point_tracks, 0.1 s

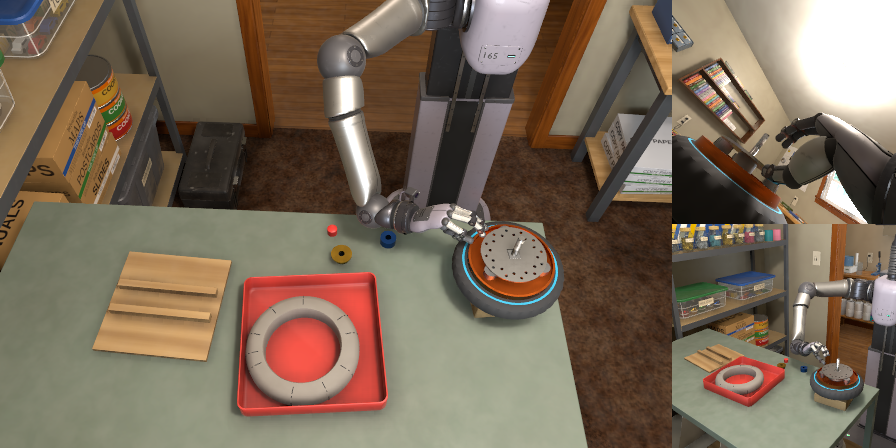R 257 19 1016, 86 52 5, 28 -37 -89, 34, tips 12 16 104, 20 63 105, 5 64 105, -8 34 55. Base. Camera 984, 0 -58 -81
0: (418.6, 199.7, 1.010)
1: (466.2, 238.3, 1.040)
2: (480.9, 227.8, 0.992)
3: (0.012, 0.016, 0.104)
4: (0.020, 0.063, 0.105)
5: (0.005, 0.064, 0.105)
6: (-0.008, 0.034, 0.055)
base: (0.000, 0.000, 0.000)

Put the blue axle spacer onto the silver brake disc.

0: (409.4, 187.5, 1.001)
1: (445.7, 230.9, 1.055)
2: (467.5, 222.5, 1.001)
3: (0.012, 0.011, 0.104)
4: (0.020, 0.067, 0.105)
5: (0.005, 0.068, 0.105)
